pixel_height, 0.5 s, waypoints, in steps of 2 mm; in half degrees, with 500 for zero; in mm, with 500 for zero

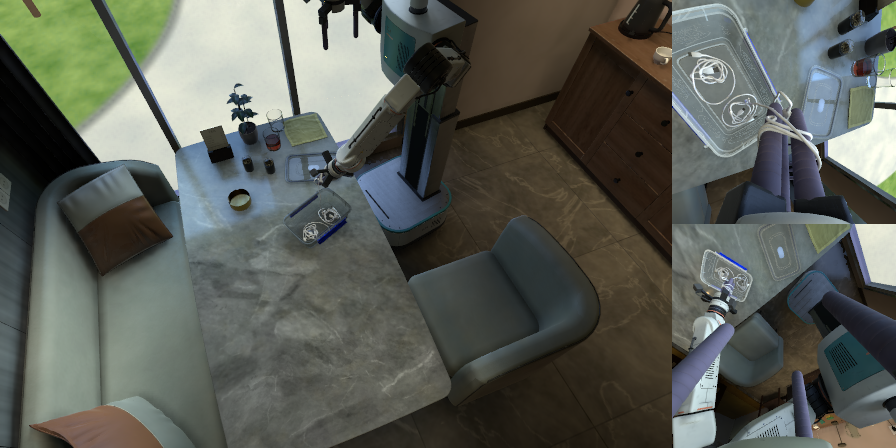R -36 781 1252, 0 100 0, -51 0 86, 116. L -116 1246 1018, -49 83 27, -42 -50 76, 12. Camera 2218, -4 84 54, 100 5 0

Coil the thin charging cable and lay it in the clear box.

R335034719500500500500 L327182474495598497495
